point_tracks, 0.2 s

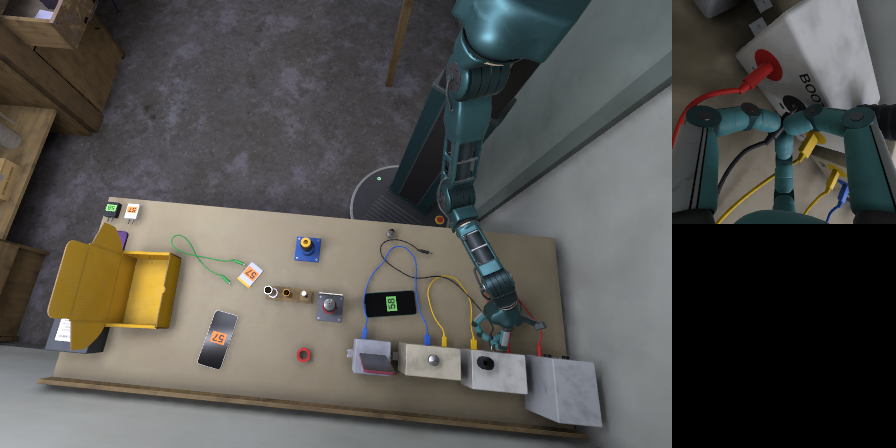R 454 348 971, -8 90 43, -90 12 -42, 7, tips 0 -13 136, 8 4 134, -12 7 136. Base. Camera 1072, 1 -30 -95
0: (502.9, 310.1, 0.919)
1: (493.7, 341.1, 0.977)
2: (487.2, 343.6, 0.965)
3: (0.000, -0.013, 0.136)
4: (0.008, 0.004, 0.134)
5: (-0.012, 0.007, 0.136)
base: (0.000, 0.000, 0.000)

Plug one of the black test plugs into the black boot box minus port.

0: (502.8, 310.1, 0.919)
1: (492.8, 341.4, 0.976)
2: (487.9, 343.2, 0.967)
3: (0.000, -0.011, 0.135)
4: (0.009, 0.005, 0.134)
5: (-0.009, 0.004, 0.134)
